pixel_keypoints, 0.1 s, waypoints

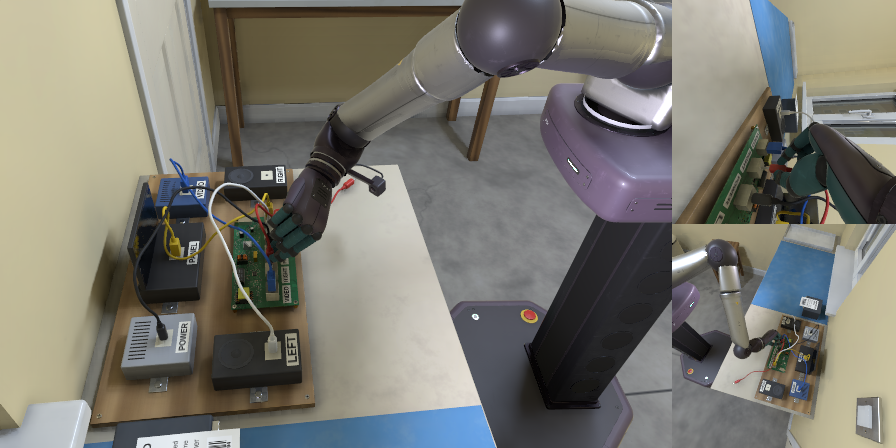R -95 44 803, -71 64 29, 15 54 -82, 0, tips 14 36 125, 16 56 126, 7 45 63, -10 42 56, -22 42 51. Base. Camera 656, 3 -74 -68

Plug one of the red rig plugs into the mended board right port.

R493469502438536504439550500t504523491i504478490m500500500r500499500l501499500 B500500500
